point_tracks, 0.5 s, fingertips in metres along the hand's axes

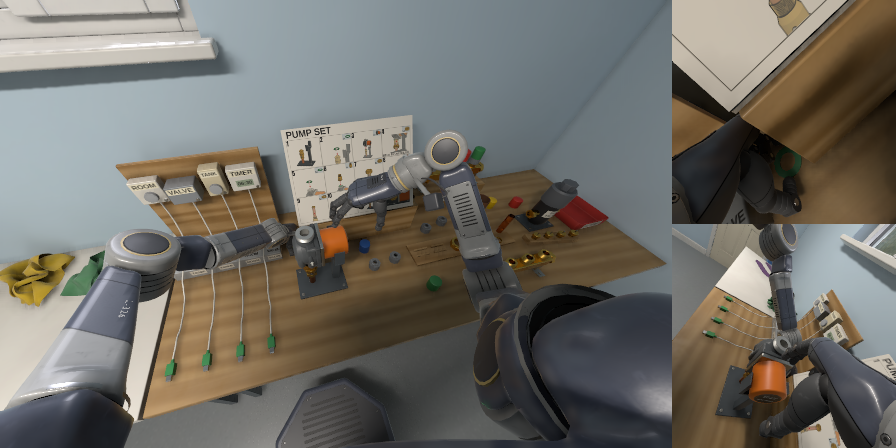R 50 -1 531, -14 64 75, -99 -13 -8, 90, tips 15 -5 124, 23 99 126, 6 100 125, -10 40 66, -21 39 60. L -157 82 861, 7 67 74, 4 73 -68, 30, tips 16 -16 107, 16 -78 108, 6 -44 74, -10 -40 66, -21 -38 60. Base. Head -14 49. Camera 708, 0 -66 -75
0: (369.3, 183.1, 0.440)
1: (378.9, 225.5, 0.535)
2: (333.3, 219.5, 0.526)
3 thumb: (0.015, -0.005, 0.124)
4 index: (0.023, 0.099, 0.126)
5 middle: (0.006, 0.100, 0.125)
6 ring: (-0.010, 0.040, 0.066)
7 little: (-0.021, 0.039, 0.060)
10: (286.9, 223.2, 0.773)
11: (293.6, 249.5, 0.844)
12: (294.7, 239.1, 0.878)
13 thumb: (0.016, -0.016, 0.107)
14 index: (0.016, -0.078, 0.108)
15 middle: (0.006, -0.044, 0.074)
16 ring: (-0.010, -0.040, 0.066)
17 little: (-0.021, -0.038, 0.060)
base: (0.000, 0.000, 0.000)
head: (-0.251, 0.851)

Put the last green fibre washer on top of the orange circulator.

0: (369.1, 183.1, 0.440)
1: (378.7, 225.5, 0.535)
2: (333.1, 219.5, 0.526)
3 thumb: (0.015, -0.006, 0.124)
10: (287.3, 224.9, 0.780)
11: (293.9, 250.9, 0.851)
12: (295.0, 240.4, 0.885)
13 thumb: (0.016, -0.016, 0.108)
14 index: (0.015, -0.078, 0.108)
15 middle: (0.006, -0.043, 0.074)
17 little: (-0.022, -0.039, 0.059)
